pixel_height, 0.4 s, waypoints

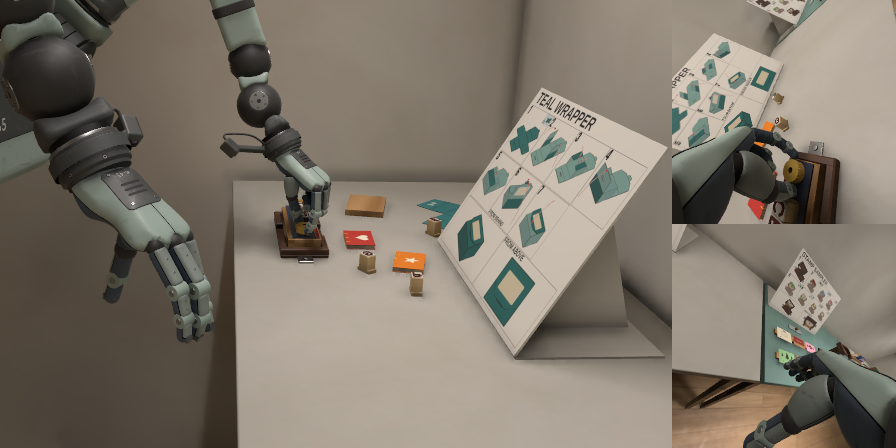R -136 286 630, 0 100 0, 86 0 -52, 81, tips 13 -10 103, 18 89 104, 3 90 105, -11 90 102. L -32 414 1247, 0 100 0, -88 0 48, 9, tips -1 -24 104, 26 -53 105, 5 -37 59, -8 -35 53. Base. Camera 461, 1 31 95, 100 -4 0

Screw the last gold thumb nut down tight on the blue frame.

R155306175501499500500 L304223048500500501501t515498499i487502499m500500499r500500499 B500500500
